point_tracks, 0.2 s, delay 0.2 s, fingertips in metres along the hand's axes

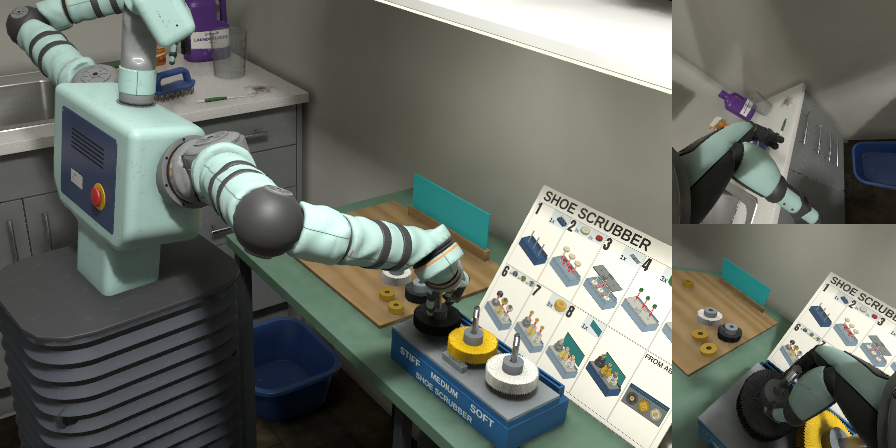R 178 142 1372, -20 75 63, 79 -26 56, 16, tips 13 18 104, 12 55 105, 6 38 53. L -380 -410 1954, -2 89 45, -19 44 -88, 81, tips 13 10 103, 18 -89 104, 3 -90 105. Base. Camera 862, 2 -89 -45
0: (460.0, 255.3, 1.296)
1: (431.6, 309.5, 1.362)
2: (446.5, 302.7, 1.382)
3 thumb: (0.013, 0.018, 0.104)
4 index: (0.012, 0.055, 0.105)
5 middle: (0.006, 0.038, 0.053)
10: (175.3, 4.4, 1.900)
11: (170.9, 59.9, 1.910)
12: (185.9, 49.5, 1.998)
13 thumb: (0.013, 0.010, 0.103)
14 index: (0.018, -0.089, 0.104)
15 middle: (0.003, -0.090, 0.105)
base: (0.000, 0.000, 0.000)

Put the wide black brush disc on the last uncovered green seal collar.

0: (460.3, 251.4, 1.293)
1: (430.4, 306.5, 1.357)
2: (448.1, 298.5, 1.381)
3 thumb: (0.012, 0.012, 0.104)
4 index: (0.012, 0.063, 0.105)
10: (175.3, 4.4, 1.900)
11: (170.9, 59.8, 1.910)
12: (185.9, 49.4, 1.998)
